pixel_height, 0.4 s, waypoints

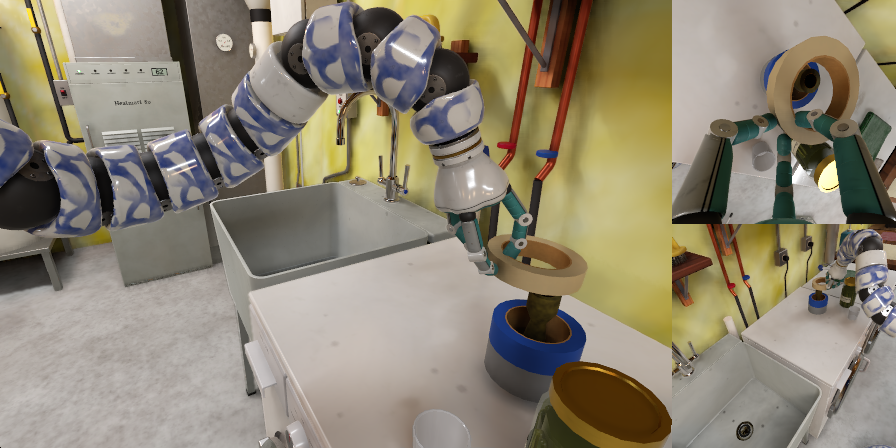R 208 243 442, 40 92 -1, 45 -21 -87, 22, tips 0 -18 145, 19 10 146, -16 9 145. Camera 465, 0 40 92, 100 1 0

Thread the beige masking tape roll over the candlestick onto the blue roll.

R503260216502496499486t500501500i492496496m504500499
